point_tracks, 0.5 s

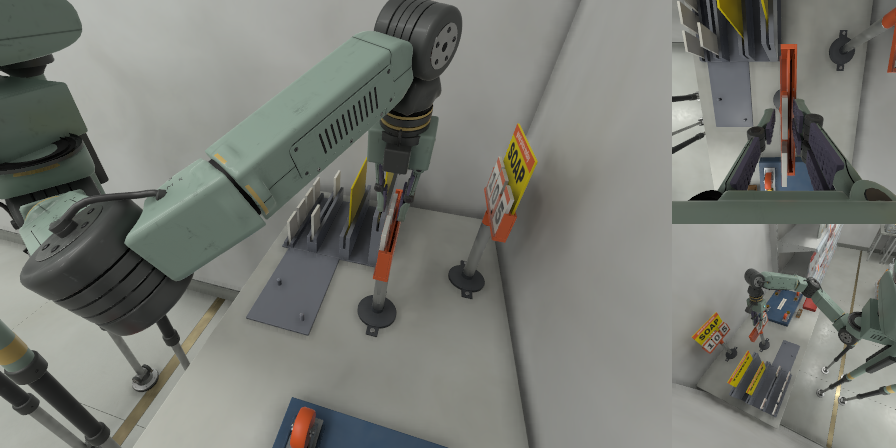R 93 -35 519, 4 65 76, 96 20 -22, 22. Base. Camera 562, 2 -79 -61
0: (400.8, 139.0, 0.428)
1: (379.3, 199.2, 0.524)
2: (404.9, 203.9, 0.514)
base: (0.000, 0.000, 0.000)

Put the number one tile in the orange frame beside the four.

0: (401.3, 111.1, 0.409)
1: (376.4, 178.4, 0.505)
2: (408.0, 183.8, 0.494)
